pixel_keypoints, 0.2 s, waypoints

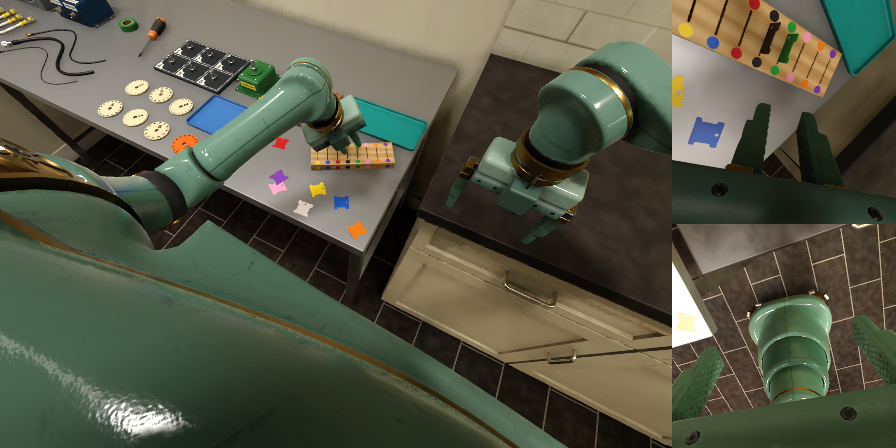R 237 -12 445, 0 48 88, 85 47 -25, 110. L 30 -175 637, 37 15 92, 87 -39 -29, 24. Camera 605, 0 -47 -88

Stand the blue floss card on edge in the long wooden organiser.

R698411500612459500694517500 L474440623517430565506452580
